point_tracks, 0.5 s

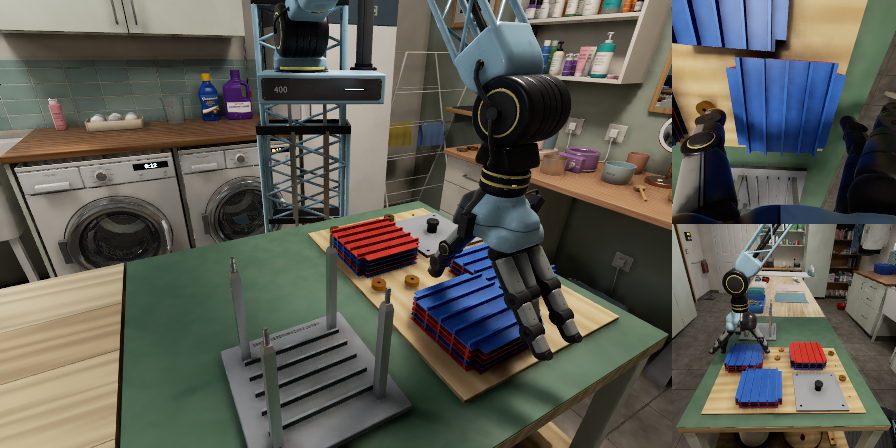R 221 111 550, -1 90 44, 47 39 -79, 152, tips 0 -93 176, 30 124 158, 0 90 178, -30 124 158. Base. Camera 413, 1 -90 -44
0: (492.6, 225.7, 0.497)
1: (438.1, 267.3, 0.618)
2: (526.8, 329.2, 0.482)
3: (0.000, -0.093, 0.176)
4: (0.030, 0.124, 0.158)
5: (0.000, 0.090, 0.178)
6: (-0.030, 0.124, 0.158)
base: (0.000, 0.000, 0.000)

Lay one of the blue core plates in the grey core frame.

0: (490.2, 235.5, 0.504)
1: (436.9, 274.9, 0.625)
2: (524.0, 337.8, 0.489)
3: (0.000, -0.091, 0.176)
4: (0.030, 0.125, 0.157)
5: (0.000, 0.089, 0.178)
6: (-0.030, 0.125, 0.157)
